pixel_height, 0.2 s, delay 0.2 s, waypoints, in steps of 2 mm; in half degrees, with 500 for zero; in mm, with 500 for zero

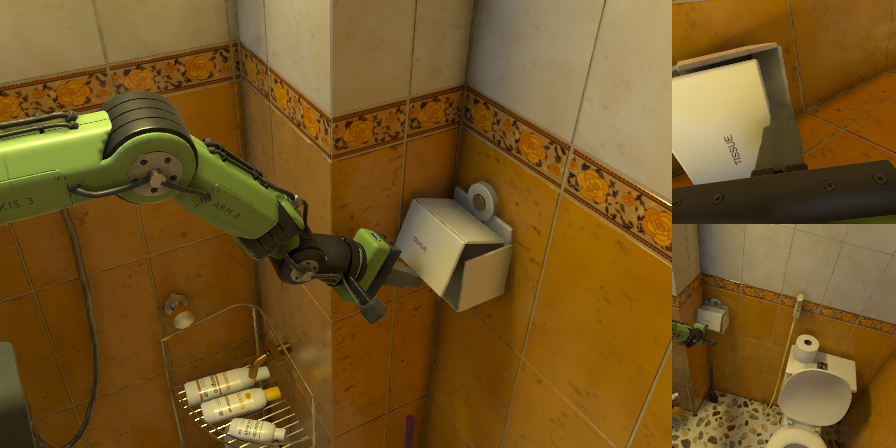R 112 642 754, 74 54 41, -47 84 -26, 0. Camera 1404, 0 59 81, 100 0 0

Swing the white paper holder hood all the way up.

R406249411503500496501
